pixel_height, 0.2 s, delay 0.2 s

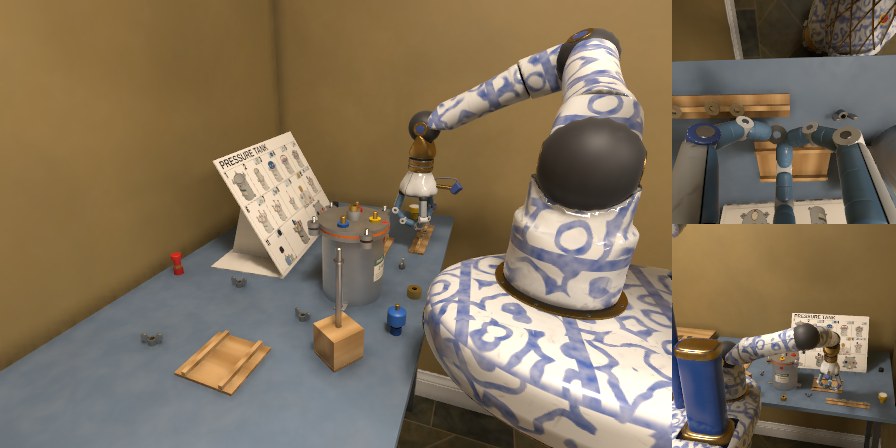R 202 381 909, -1 100 1, -79 -1 -61, 12, tips 0 -24 134, 9 6 133, -7 5 132. Base. Camera 453, 0 38 93, 100 0 0

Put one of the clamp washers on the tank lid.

R393201160500500499488t500508495i493495494m505496496 B500500500
